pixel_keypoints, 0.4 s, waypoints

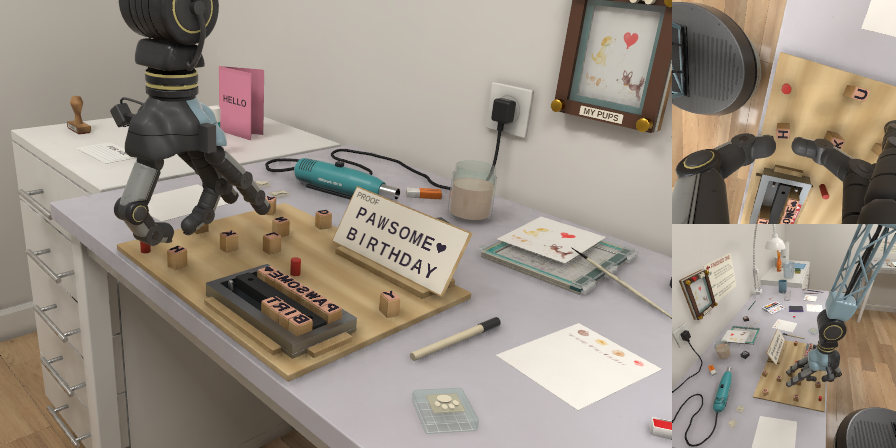R -200 13 852, -5 92 38, 59 -27 76, 18, tips 0 -22 158, 30 125 157, 0 19 161, -30 124 157. Base. Camera 399, 5 -92 -38

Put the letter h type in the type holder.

R338400509329542507354527511t500501500i500499500m500501500r500500500 B500500500
